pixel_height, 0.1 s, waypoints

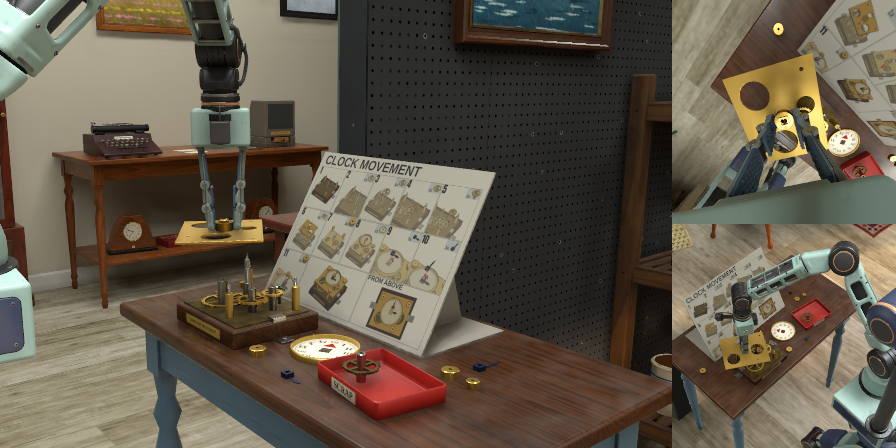R -189 222 1197, 0 100 1, 99 -1 11, 29. Base. Camera 395, 0 19 98, 100 -1 0

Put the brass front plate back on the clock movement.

R238212188499455499471 B499499500
